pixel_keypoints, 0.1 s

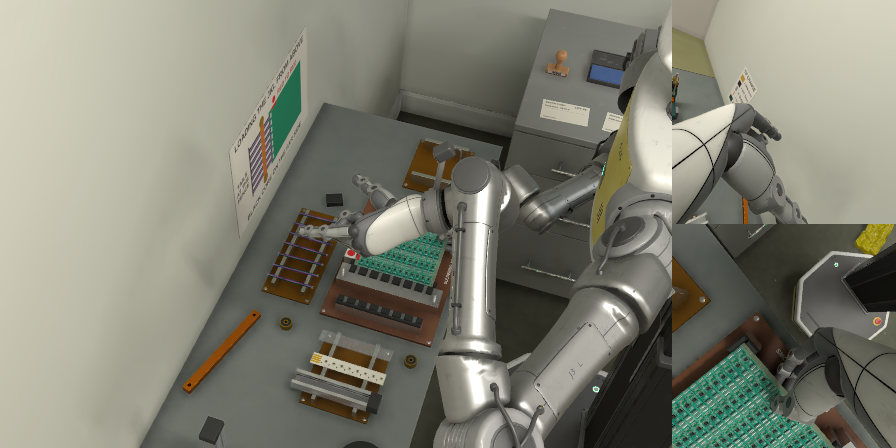R 245 37 1825, -84 29 45, 53 57 63, 12, tips 16 36 134, 25 65 135, 7 64 135, -11 44 71. L -6 -29 1211, -67 -30 67, 65 -68 34, 72, tips 9 9 133, 17 -111 135, 6 -47 80, -11 -43 72. Base. Camera 1465, 1 -64 -77

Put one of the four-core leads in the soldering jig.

R668500499615518500620528498t500500500i500501500m500501500r500500500 L544513508511447508476502520t502490501i500512501m500500500r500500500 B500500500
